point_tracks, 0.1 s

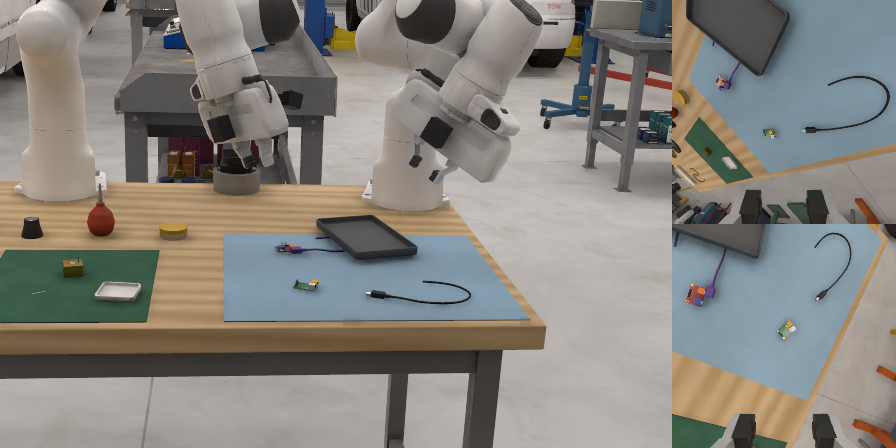R -122 -100 1483, 30 93 21, 54 1 -84, 40. L 141 -89 1495, -48 81 34, 72 58 -37, 32. Camera 1425, 4 -95 -30
0: (230.8, 83.6, 1.458)
1: (246.8, 158.9, 1.509)
2: (265.3, 157.2, 1.458)
10: (466.0, 100.4, 1.455)
11: (438.1, 175.4, 1.486)
12: (413.1, 156.8, 1.505)

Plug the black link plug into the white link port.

0: (235.8, 94.4, 1.462)
1: (255.5, 168.1, 1.513)
2: (269.0, 168.2, 1.459)
10: (464.2, 108.7, 1.450)
11: (434.9, 182.2, 1.488)
12: (407.9, 163.1, 1.496)
